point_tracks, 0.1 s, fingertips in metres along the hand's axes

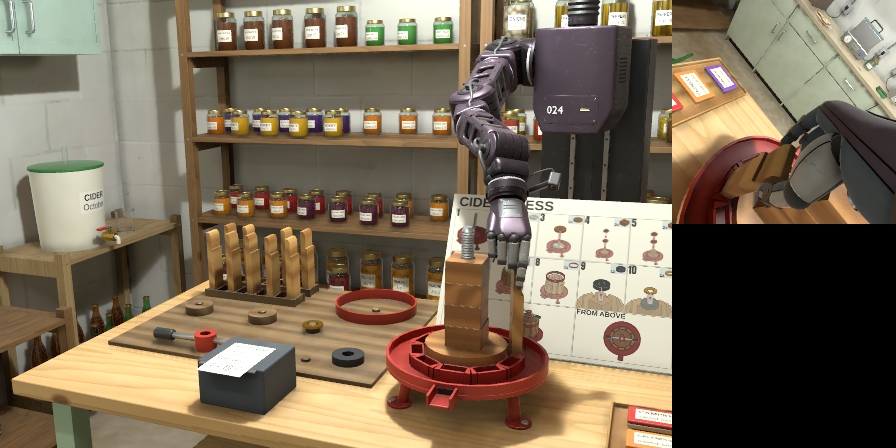R 275 79 1103, 4 98 22, -14 22 -97, 29, tips 12 11 104, 13 68 105, 5 37 55, -9 35 48, -18 35 44. Base. Camera 526, -2 -98 -22
0: (517.8, 197.1, 1.077)
1: (514.8, 270.3, 1.127)
2: (518.0, 279.5, 1.080)
3 thumb: (0.012, 0.011, 0.104)
4 index: (0.013, 0.068, 0.105)
5 middle: (0.005, 0.037, 0.055)
6 ring: (-0.009, 0.035, 0.048)
7 little: (-0.018, 0.035, 0.044)
base: (0.000, 0.000, 0.000)

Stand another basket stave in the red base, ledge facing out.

0: (518.0, 196.6, 1.077)
1: (515.0, 269.8, 1.127)
2: (518.2, 279.1, 1.080)
3 thumb: (0.013, 0.010, 0.104)
4 index: (0.013, 0.067, 0.105)
5 middle: (0.005, 0.037, 0.060)
6 ring: (-0.009, 0.034, 0.053)
7 little: (-0.018, 0.033, 0.047)
